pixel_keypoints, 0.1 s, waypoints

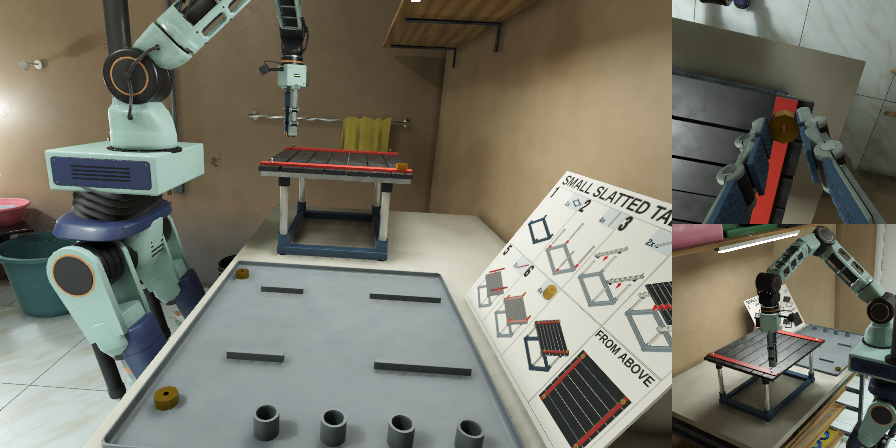R -139 -293 1265, -5 96 28, -41 -28 87, 26. Base. Camera 362, 5 -96 -28

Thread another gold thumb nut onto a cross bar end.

R455296500456358503453357497 B500501500
